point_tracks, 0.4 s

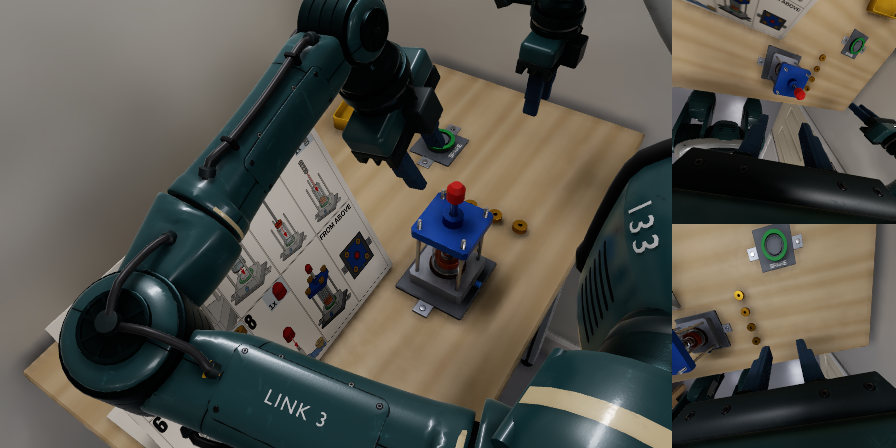R 300 -186 938, 6 65 76, 57 -65 51, 34. L 96 -72 692, 43 45 78, 42 -87 27, 44. Base. Camera 794, -6 -65 -76
0: (553.0, 26.3, 0.847)
1: (528.9, 107.8, 0.924)
2: (543.7, 87.8, 0.952)
10: (381.7, 90.2, 0.598)
11: (433.8, 133.7, 0.700)
12: (411.7, 182.5, 0.683)
base: (0.000, 0.000, 0.000)

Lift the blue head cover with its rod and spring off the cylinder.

0: (553.0, 26.1, 0.847)
1: (528.9, 107.7, 0.924)
2: (543.7, 87.7, 0.952)
10: (421.5, 78.0, 0.607)
11: (444.7, 142.4, 0.714)
12: (418.1, 182.1, 0.687)
